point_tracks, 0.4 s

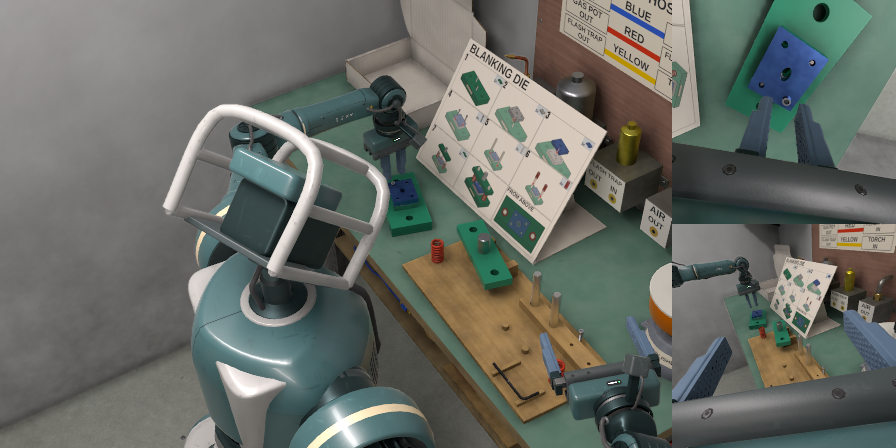R 351 155 1179, -7 -62 78, 98 -20 -7, 110. L 128 -116 1865, 11 70 70, -88 41 -26, 24. Base. Camera 1275, -9 -73 -67
0: (616.5, 402.1, 1.085)
1: (541.4, 343.4, 1.183)
2: (634.9, 325.5, 1.174)
10: (389.4, 127.5, 1.780)
11: (384.6, 173.9, 1.859)
12: (401.7, 166.2, 1.870)
base: (0.000, 0.000, 0.000)

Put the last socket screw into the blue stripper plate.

0: (616.5, 402.2, 1.085)
1: (541.5, 343.4, 1.183)
2: (634.9, 325.6, 1.174)
10: (407.2, 130.8, 1.712)
11: (408.5, 174.3, 1.801)
12: (422.8, 161.6, 1.813)
